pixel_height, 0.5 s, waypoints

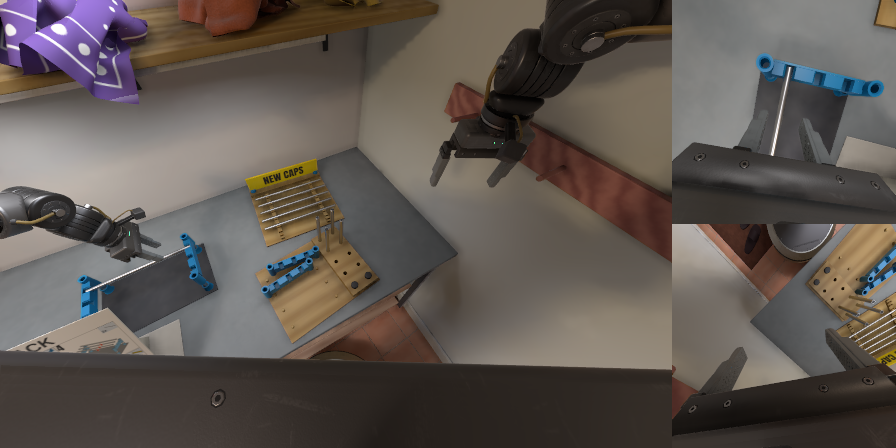R 265 336 346, 0 100 1, -100 0 2, 110. L -565 639 340, 21 97 15, 51 3 -86, 44. Base. Head 1 54. Camera 777, 0 82 57, 100 0 0

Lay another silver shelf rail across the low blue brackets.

R463179440500500500500 L215228136507504503500 B500500500
